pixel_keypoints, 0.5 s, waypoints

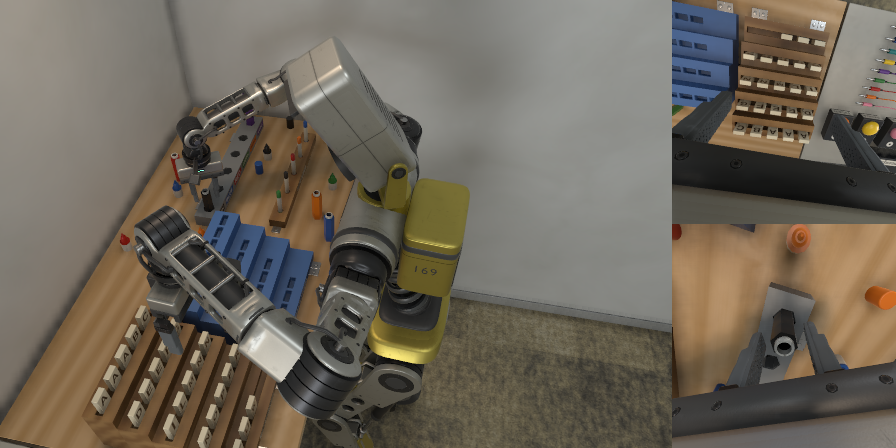R -346 -79 1513, 0 67 74, -95 23 -21, 44. L -238 152 936, 0 67 74, -26 72 -65, 110. Base. Camera 1159, 0 -67 -74

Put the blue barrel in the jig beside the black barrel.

R372393470395441472367443479 L341570500 B500500500
